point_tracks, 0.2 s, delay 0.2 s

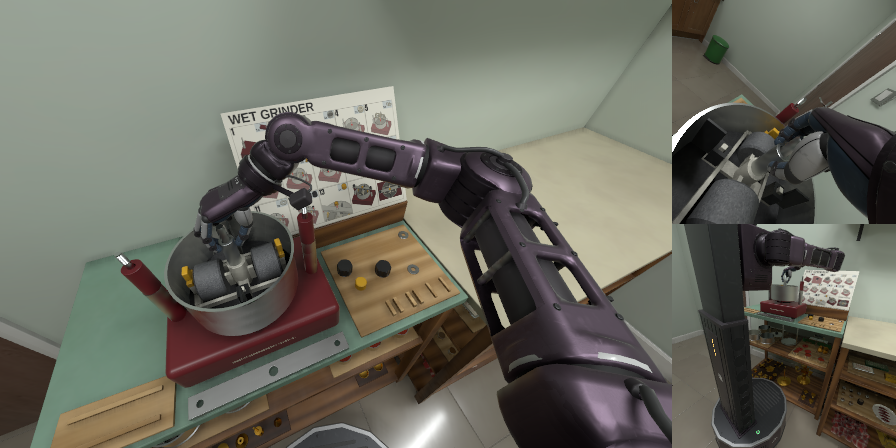R -178 29 423, -21 72 66, -90 13 -43, 20, tips 13 23 105, 21 55 105, 5 56 105, -8 36 47, -18 35 43. Base. Head -8 46. Camera 1393, 0 -69 -72
0: (220.6, 180.2, 0.343)
1: (239.7, 239.0, 0.431)
2: (213.2, 242.9, 0.414)
3: (0.013, 0.023, 0.105)
4: (0.021, 0.055, 0.105)
5: (0.005, 0.056, 0.105)
6: (-0.008, 0.036, 0.047)
7: (-0.018, 0.035, 0.043)
base: (0.000, 0.000, 0.000)
head: (-0.138, 0.803)

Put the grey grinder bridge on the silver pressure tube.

0: (213.5, 160.8, 0.322)
1: (239.9, 226.2, 0.413)
2: (201.5, 231.1, 0.389)
3: (0.013, 0.015, 0.105)
4: (0.021, 0.064, 0.105)
5: (0.005, 0.063, 0.105)
6: (-0.008, 0.034, 0.051)
7: (-0.018, 0.034, 0.047)
